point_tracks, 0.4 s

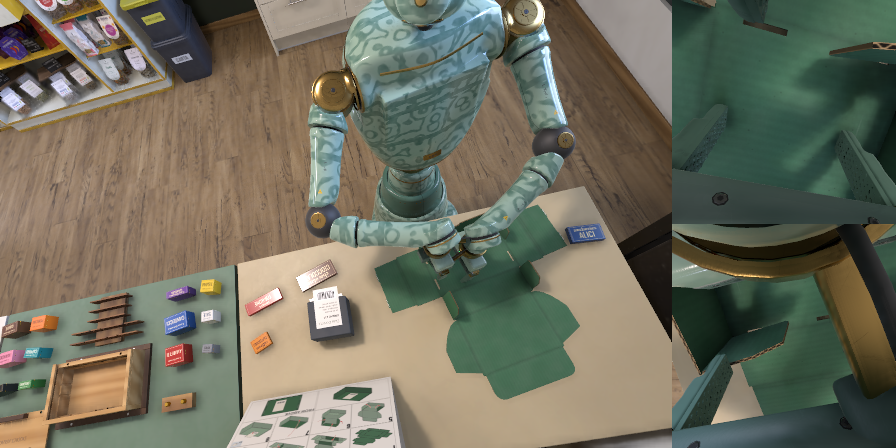R 282 106 979, 17 37 91, 34 85 -41, 96. L 369 124 1030, 0 46 89, -34 -83 43, 95. Base. Camera 1061, -19 -39 -90
0: (435.4, 246.5, 0.870)
1: (422.5, 242.0, 1.003)
2: (440.6, 277.2, 0.955)
10: (469.0, 247.7, 0.924)
11: (446.0, 247.2, 1.055)
12: (464.6, 280.2, 1.005)
base: (0.000, 0.000, 0.000)

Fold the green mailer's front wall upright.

0: (436.3, 251.0, 0.874)
1: (423.7, 246.9, 1.007)
2: (441.8, 281.9, 0.957)
10: (468.3, 248.9, 0.934)
11: (445.4, 247.9, 1.065)
12: (463.9, 280.8, 1.016)
base: (0.000, 0.000, -0.001)
